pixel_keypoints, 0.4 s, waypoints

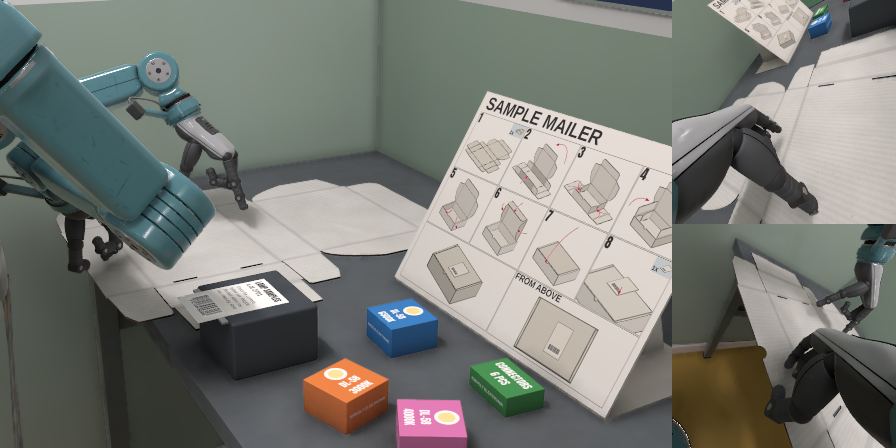R -356 64 1299, -2 95 33, 42 -29 86, 18, tips 16 24 106, 17 70 108, 6 43 74. L -210 -42 1458, -8 96 25, -97 -13 20, 72, tips 15 12 123, 15 -106 124, 6 -43 75. Base. Camera 533, 0 -93 -36

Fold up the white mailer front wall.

R256448500252570498271556501t500500500i500499500m500500500 L396379458371480470412498445t500500500i500501500m500500500 B500500500
